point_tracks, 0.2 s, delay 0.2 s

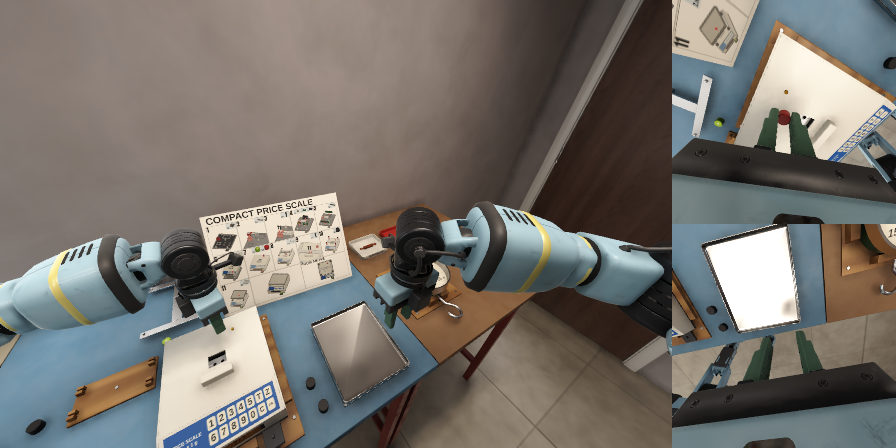R 128 191 468, 0 83 55, 88 -26 40, 33. L -270 228 517, 0 84 54, 68 39 -62, 17. Base. Camera 602, 0 -84 -55
0: (407.3, 274.4, 0.402)
1: (386.9, 321.1, 0.457)
2: (406.7, 310.1, 0.479)
10: (199.7, 286.2, 0.452)
11: (219.5, 328.2, 0.505)
12: (213.7, 317.5, 0.528)
base: (0.000, 0.000, 0.000)

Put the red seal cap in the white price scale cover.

0: (407.3, 274.5, 0.401)
1: (386.9, 321.2, 0.457)
2: (406.5, 310.2, 0.478)
10: (213.4, 287.5, 0.477)
11: (229.8, 324.7, 0.536)
12: (226.4, 319.2, 0.548)
